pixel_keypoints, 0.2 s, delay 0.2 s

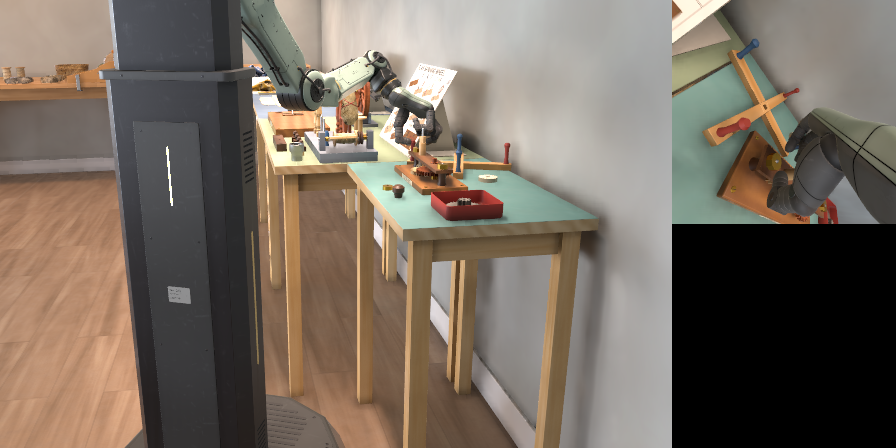R 232 -221 1880, 3 99 -14, 100 -3 0, 21, tips 22 28 129, 23 84 130, 8 53 89, -13 49 79. Base. Camera 1216, -1 -96 -29

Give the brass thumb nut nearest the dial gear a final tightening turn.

R579311492577373492588372494t500501500i500498499m500500500r500500500 B500500500
